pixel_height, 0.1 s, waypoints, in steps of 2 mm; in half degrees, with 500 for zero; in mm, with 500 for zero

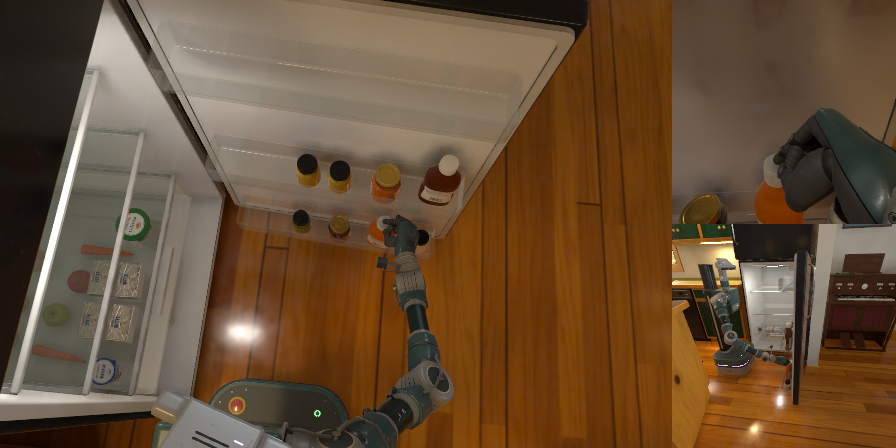R 138 1500 479, -46 68 57, 48 -35 81, 0, tips 21 44 80, 18 49 125, 6 43 74, -10 41 67, -22 38 60. Camera 1827, 0 95 30, 100 0 0

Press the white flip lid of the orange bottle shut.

R388222174497501500500t501499500i500498499m500500501r500500500l500500500
